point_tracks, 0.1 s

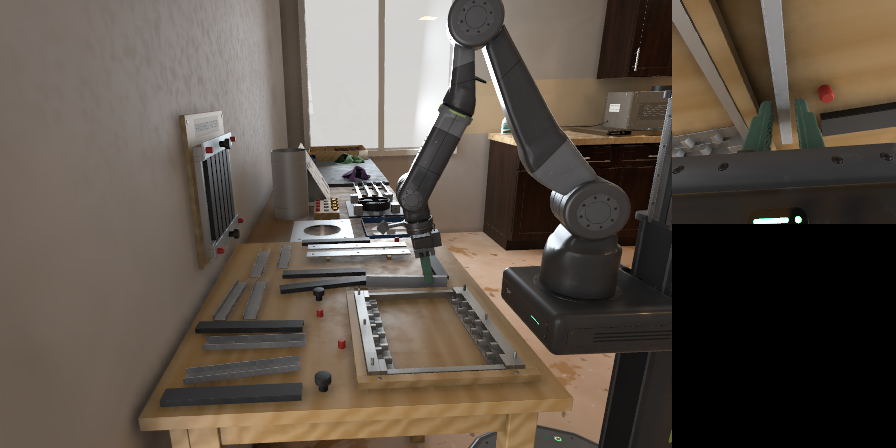R 229 129 1055, 22 94 26, 9 -29 95, 22. Base. Camera 464, -3 -96 -29
0: (418.9, 229.9, 1.023)
1: (427.9, 278.4, 1.035)
2: (426.0, 271.6, 1.075)
base: (0.000, 0.000, 0.000)

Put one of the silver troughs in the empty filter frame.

0: (419.0, 229.8, 1.023)
1: (427.4, 276.5, 1.045)
2: (426.4, 273.3, 1.064)
